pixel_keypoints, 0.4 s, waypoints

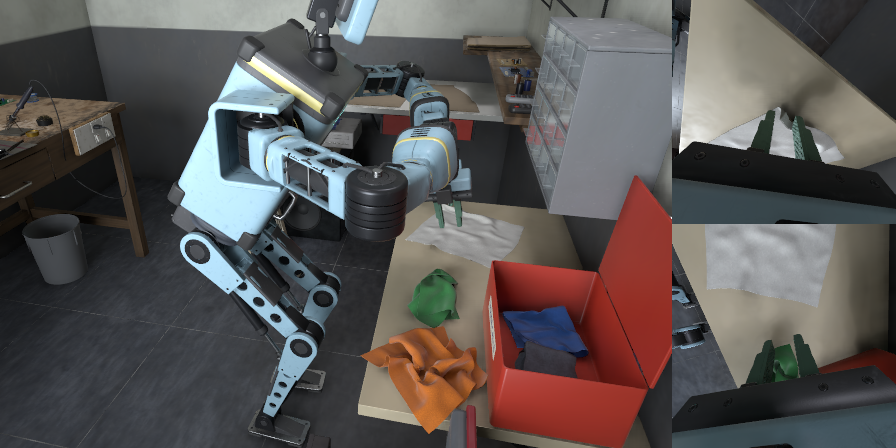R 260 -7 1121, 25 80 55, 95 -8 -32, 28. L 316 -62 1437, 15 97 21, 98 -17 9, 26. Base. Camera 672, 0 -87 -49

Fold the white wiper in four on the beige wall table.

R602427512600494511618493513 L603403498614462498599466499 B500500500
